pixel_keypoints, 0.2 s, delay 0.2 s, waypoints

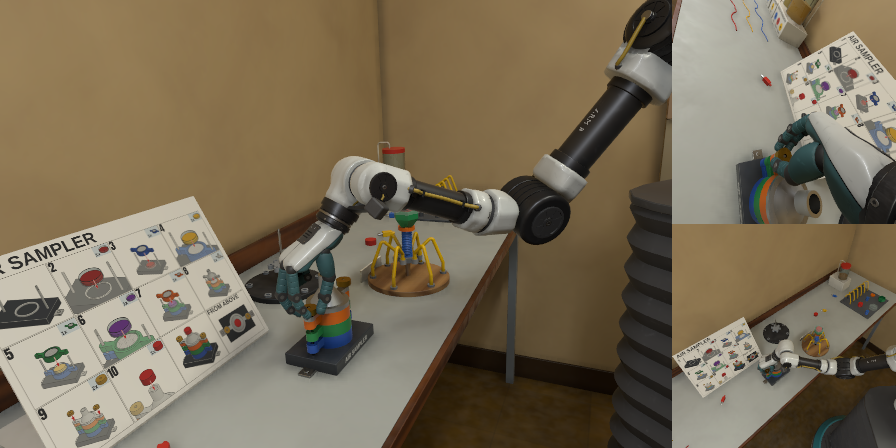R -41 137 805, 7 96 26, -91 17 -37, 13, tips 19 33 124, 24 57 125, 5 65 125, -10 43 56, -22 42 51. Base. Camera 461, -7 -96 -28

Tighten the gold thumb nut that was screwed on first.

R467517509480619505467620519t498515495i498494498m501489497r500500500l500500500 B500500500
